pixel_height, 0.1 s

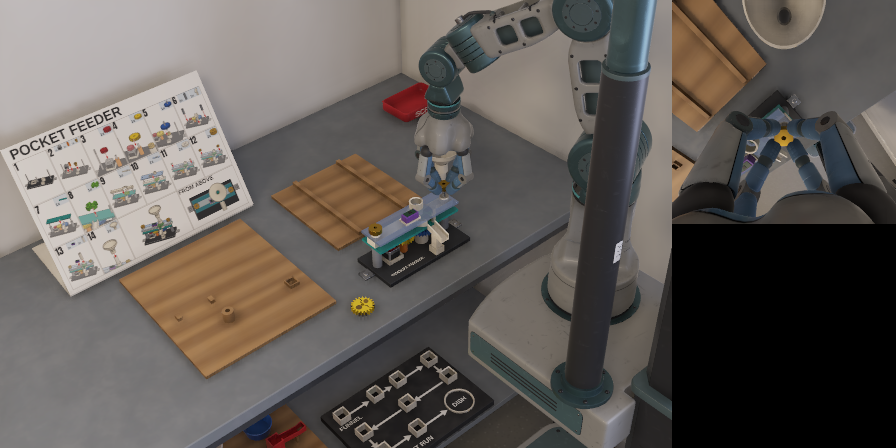R 129 1029 1400, 0 100 0, 67 0 -75, 19, tips 0 -19 156, 19 0 156, 0 18 156, -19 0 156. Base. Camera 1148, -5 62 78, 100 8 0

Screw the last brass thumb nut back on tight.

R443184114500500500486t500510495i485500492m500484492r516500492
